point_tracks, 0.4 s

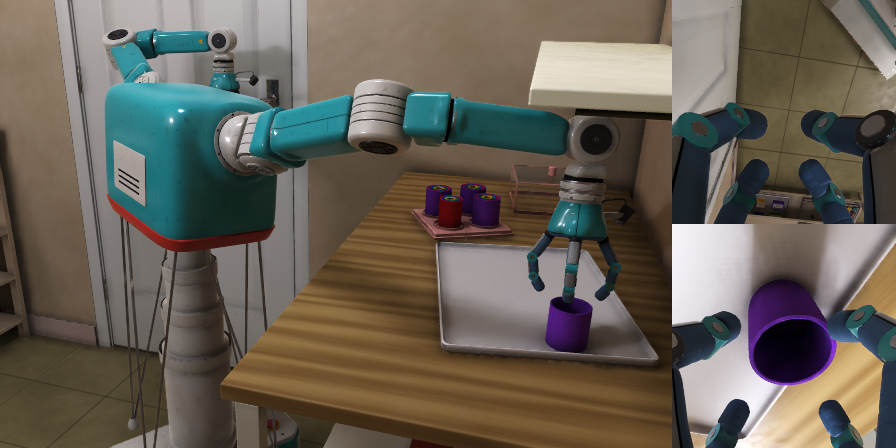R 338 92 909, -6 98 16, -38 13 -91, 68, tips 0 -41 123, 41 0 123, 0 41 123, -41 0 123. L -321 -314 1833, -1 94 33, 59 27 -76, 31, tips 0 23 123, 22 0 123, 0 -22 123, -22 0 123. Base. Camera 474, 1 -94 -33
0: (579.1, 204.3, 0.890)
1: (570.1, 280.0, 0.950)
2: (567.5, 293.4, 0.869)
3: (0.000, -0.041, 0.123)
4: (0.041, 0.000, 0.123)
5: (0.000, 0.041, 0.123)
6: (-0.041, 0.000, 0.123)
10: (223.2, 73.3, 1.794)
11: (229.1, 116.7, 1.814)
12: (221.0, 114.2, 1.853)
13: (0.000, 0.023, 0.123)
14: (0.022, 0.000, 0.123)
15: (0.000, -0.022, 0.123)
16: (-0.022, 0.000, 0.123)
base: (0.000, 0.000, 0.000)

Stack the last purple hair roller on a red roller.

0: (581.5, 206.5, 0.882)
1: (572.5, 283.1, 0.941)
2: (570.1, 296.4, 0.860)
10: (223.3, 73.3, 1.794)
11: (229.2, 116.7, 1.814)
12: (221.0, 114.1, 1.853)
14: (0.023, 0.000, 0.123)
15: (0.000, -0.023, 0.123)
16: (-0.023, 0.000, 0.123)
